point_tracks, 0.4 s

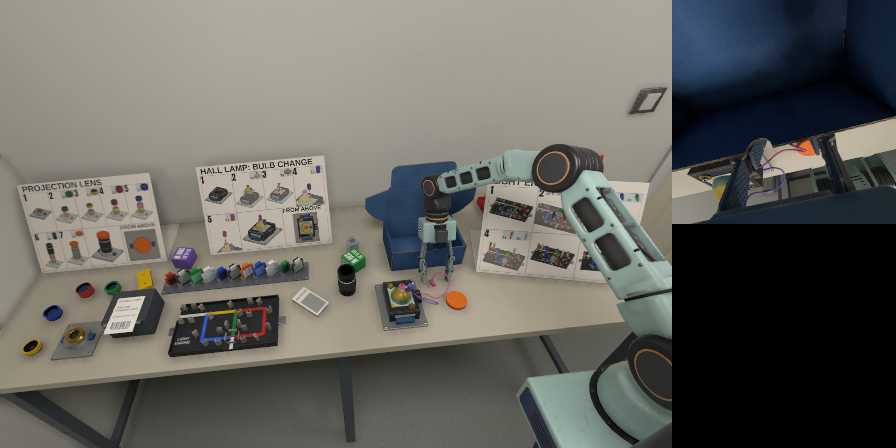R 305 157 1092, 8 94 33, 100 -9 2, 60. Base. Camera 896, -5 -73 -68
0: (435.6, 237.9, 1.053)
1: (422.0, 275.7, 1.091)
2: (448.0, 273.3, 1.093)
base: (0.000, 0.000, 0.000)

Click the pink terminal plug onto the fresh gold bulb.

0: (431.9, 238.9, 1.054)
1: (424.4, 276.0, 1.092)
2: (437.7, 274.8, 1.093)
